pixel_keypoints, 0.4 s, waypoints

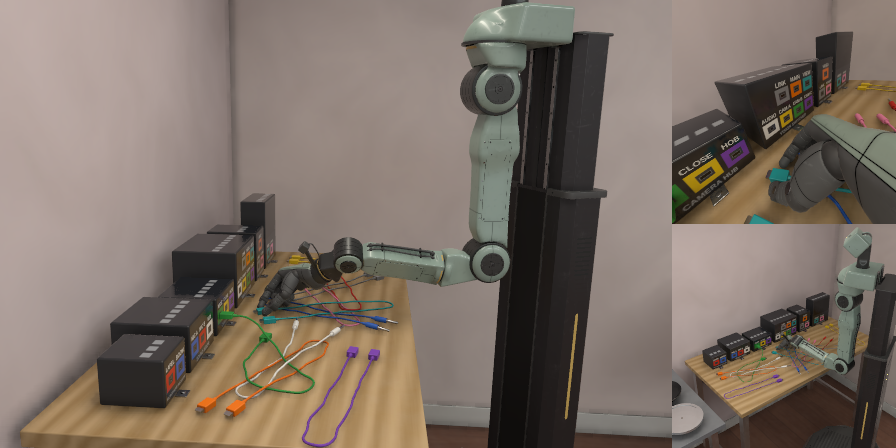R -180 211 1464, -66 74 -11, -37 -19 91, 13, tips 21 33 149, 21 78 150, 8 53 89, -13 48 80. Base. Camera 525, 1 -98 -20

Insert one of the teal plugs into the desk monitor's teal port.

R460565499430620503428615495t498507500i500492500m500500500r500500500 B500500500
